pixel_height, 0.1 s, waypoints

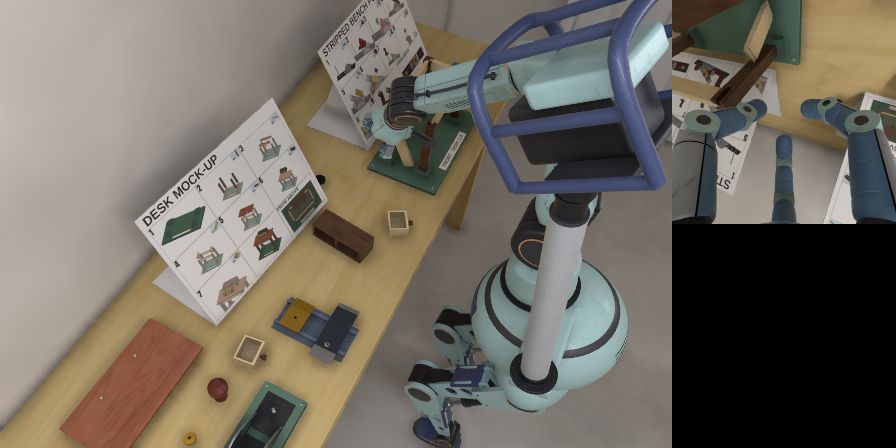R 114 977 972, -11 86 49, -86 17 -48, 38, tips 0 -27 147, 23 13 146, -24 14 146. Base. Camera 1167, 0 80 59, 100 -1 0

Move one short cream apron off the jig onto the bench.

R395122200509478475501t500500500i500500500m500500500 B500500500
